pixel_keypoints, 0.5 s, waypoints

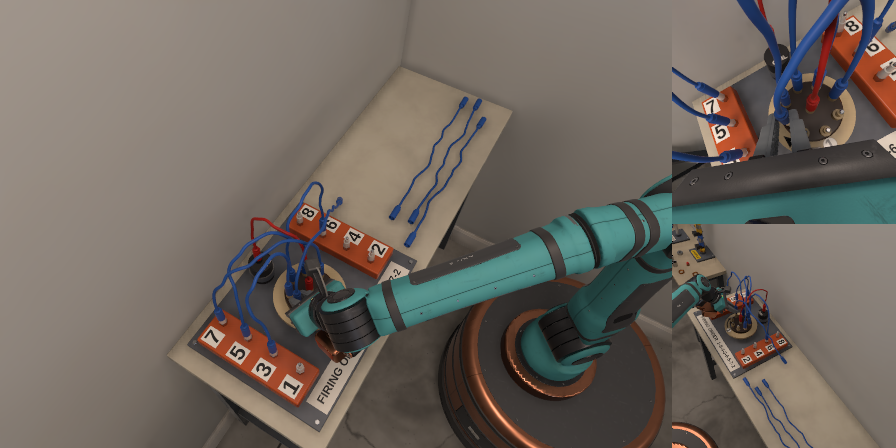R -74 153 954, -44 0 90, 75 -54 37, 16. Camera 1014, 2 -54 -84

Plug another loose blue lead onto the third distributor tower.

R487624502459614505467605499
